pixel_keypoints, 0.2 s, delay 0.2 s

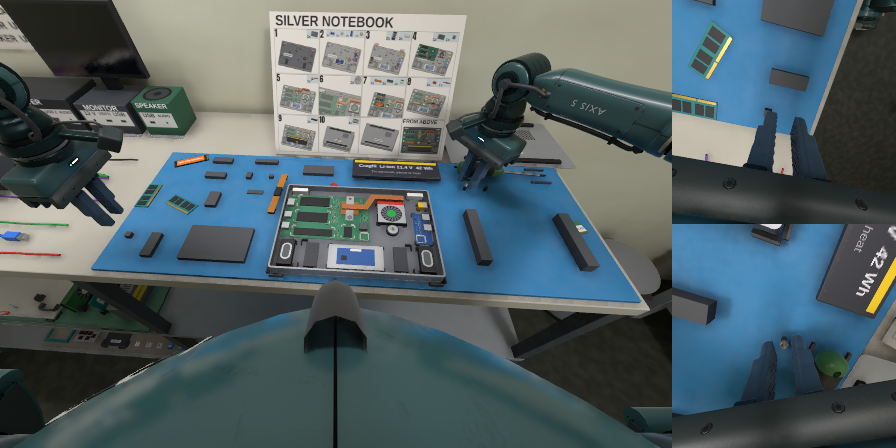R 287 -97 587, 0 63 78, -46 -69 56, 17. L -374 -18 448, 0 62 78, -6 78 -62, 16. Base. Head 0 52. Camera 440, 0 -62 -78

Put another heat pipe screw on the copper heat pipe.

R654363512636444510624428510 L213393500
